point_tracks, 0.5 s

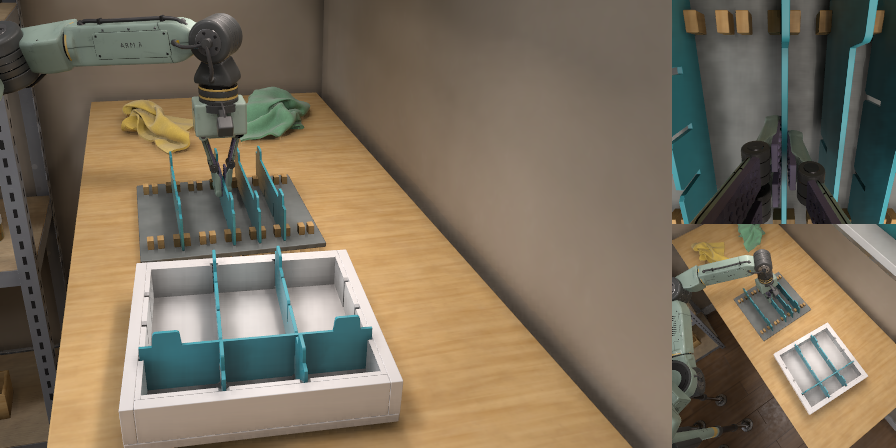R -196 -71 1167, -4 89 46, 96 -9 26, 3. Camera 1379, 4 -89 -45
0: (218.5, 114.8, 1.112)
1: (214.7, 182.3, 1.164)
2: (228.2, 181.3, 1.170)

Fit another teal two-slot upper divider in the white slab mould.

0: (217.5, 60.9, 1.054)
1: (214.3, 134.3, 1.106)
2: (226.7, 133.9, 1.110)
